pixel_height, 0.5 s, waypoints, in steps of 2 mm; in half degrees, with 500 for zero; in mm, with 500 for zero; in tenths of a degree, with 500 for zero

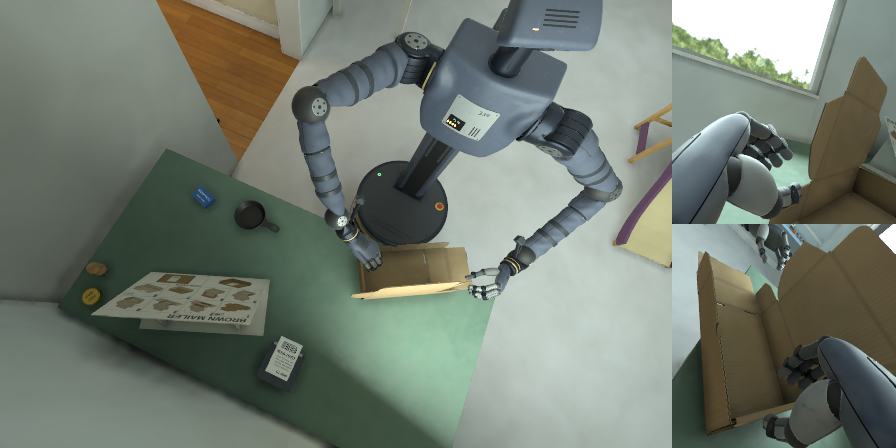R 159 1069 203, 7 98 -19, 83 -16 -53, 43, tips 15 18 124, 20 76 125, 4 76 125, -12 77 122, -28 79 110. L 510 1077 118, -94 33 -7, 12 51 85, 26, tips 15 -26 124, 21 -68 125, 4 -67 125, -12 -68 122, -28 -70 109. Base. Camera 1981, 5 96 28, 100 -5 0

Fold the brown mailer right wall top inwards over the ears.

R369244459527546480499t500500500i500500500m500501500r500500500l500500500 L471273457457523467499t500500500i501500500m500500500r500500500l500500500 B500500500
